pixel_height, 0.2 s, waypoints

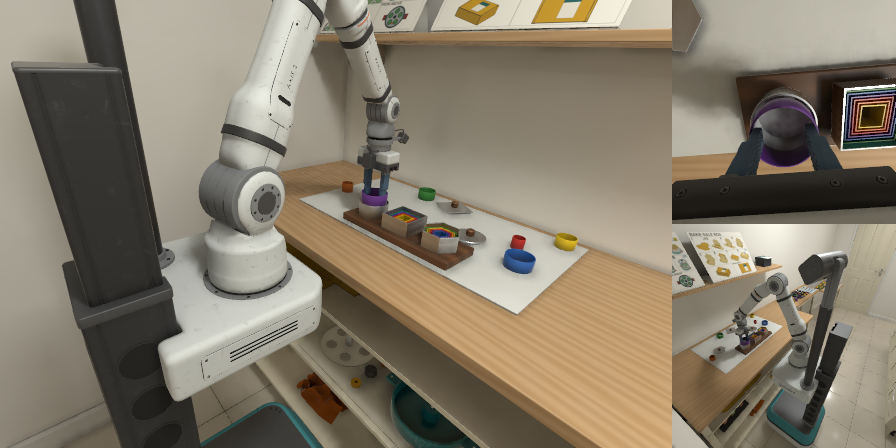R 124 338 925, 0 100 0, 65 0 -76, 47. Base. Camera 433, 2 43 90, 100 -4 0

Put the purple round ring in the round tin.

R373197078500500500503
